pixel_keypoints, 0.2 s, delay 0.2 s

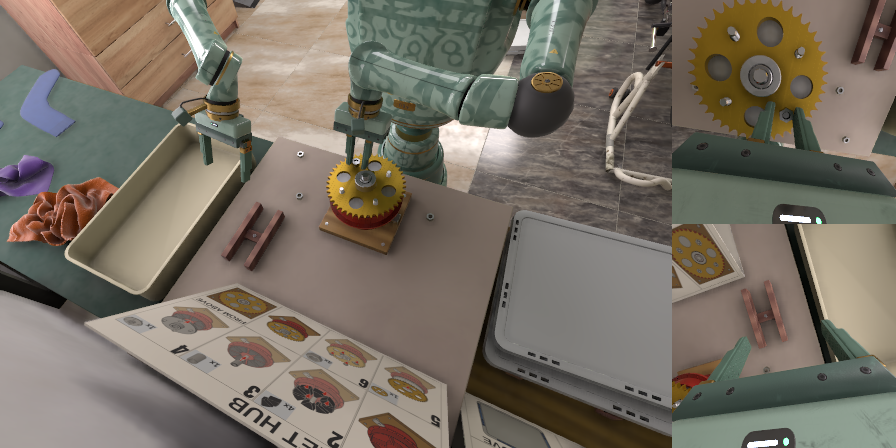R -244 -126 750, -14 78 61, -86 -40 31, 99. L 49 -145 771, -6 70 72, -91 -34 25, 26. Base. Camera 755, -9 -49 -87

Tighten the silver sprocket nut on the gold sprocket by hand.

R387336500 L518339484512408490528401511 B500500500
